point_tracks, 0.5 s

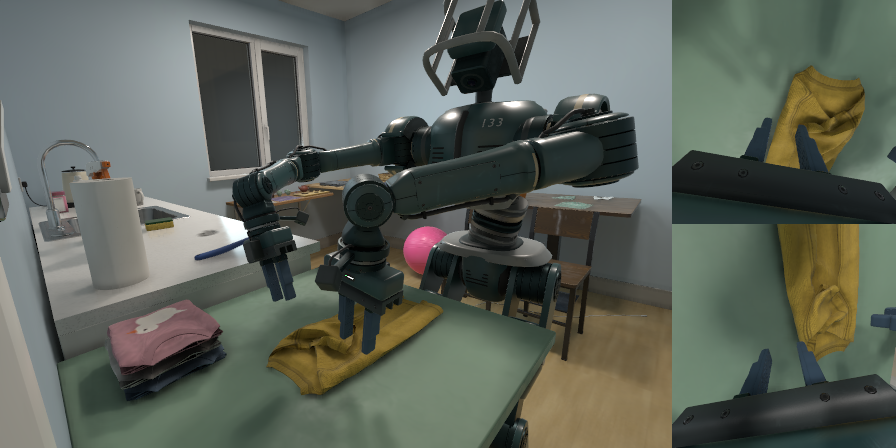R -102 134 628, 29 96 -3, 64 -22 -74, 36. L 32 167 485, -4 95 31, -70 -25 67, 34. Base. Camera 1182, -5 -97 -23
0: (264.5, 233.0, 0.632)
1: (274.6, 293.5, 0.649)
2: (289.8, 291.8, 0.607)
10: (361.4, 262.0, 0.447)
11: (343.3, 327.1, 0.503)
12: (370.2, 344.6, 0.467)
base: (0.000, 0.000, 0.000)

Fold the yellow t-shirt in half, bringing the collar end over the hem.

10: (352.2, 266.6, 0.458)
11: (338.2, 332.4, 0.510)
12: (364.4, 348.4, 0.473)
